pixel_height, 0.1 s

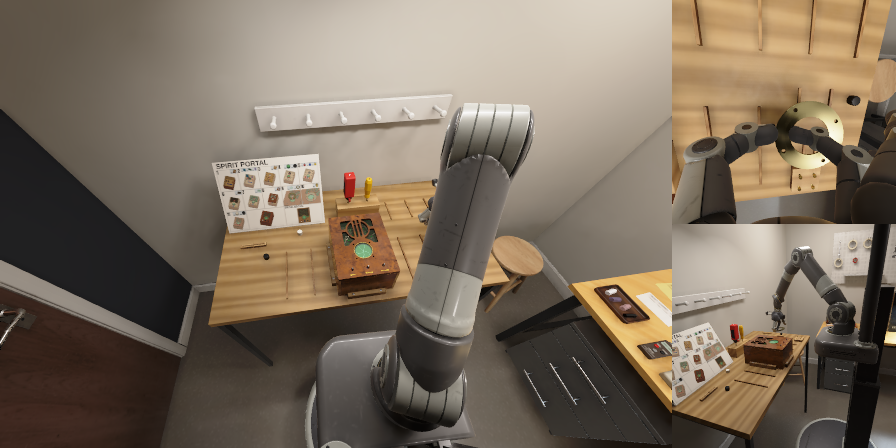R 403 722 610, 12 98 16, 98 -15 13, 12, tips 0 -20 159, 30 126 155, 0 16 160, -30 125 157. Base. Head -5 50. Camera 823, 0 77 64, 100 0 0

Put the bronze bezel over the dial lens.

R425222123499500500488t500523484i500500500m500466473r500502499 B500500500 E500500
